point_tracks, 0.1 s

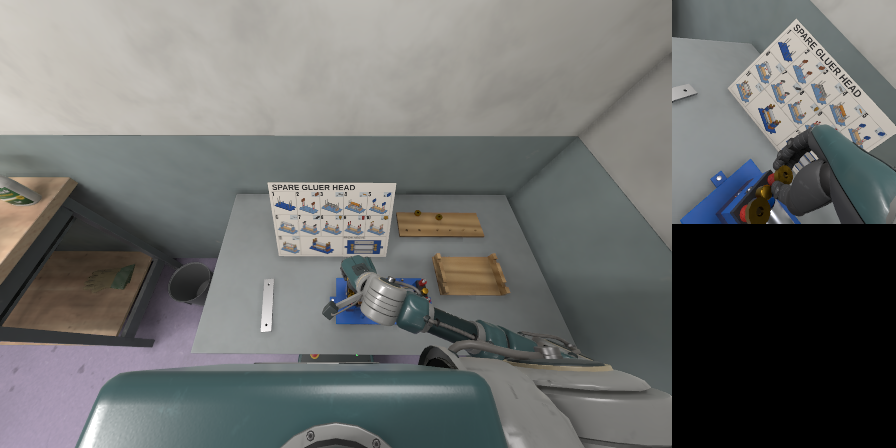R 42 162 641, 0 51 86, -32 -82 48, 15, tips 14 32 123, 24 58 125, 6 66 126, -10 42 56, -22 41 51. Base. Head 0 60. Camera 796, 0 -51 -86
0: (352.5, 265.1, 0.538)
1: (351.7, 285.3, 0.633)
2: (347.4, 273.9, 0.650)
3: (0.014, 0.032, 0.123)
4: (0.024, 0.058, 0.125)
5: (0.006, 0.066, 0.126)
6: (-0.010, 0.042, 0.056)
7: (-0.022, 0.041, 0.051)
base: (0.000, 0.000, 0.000)
head: (-0.001, 1.040)

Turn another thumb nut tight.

0: (352.3, 264.2, 0.538)
1: (350.4, 282.3, 0.637)
2: (349.1, 275.4, 0.647)
3: (0.024, 0.062, 0.109)
4: (0.021, 0.045, 0.119)
5: (0.005, 0.046, 0.117)
6: (-0.011, 0.042, 0.056)
7: (-0.021, 0.042, 0.051)
base: (0.000, 0.000, 0.001)
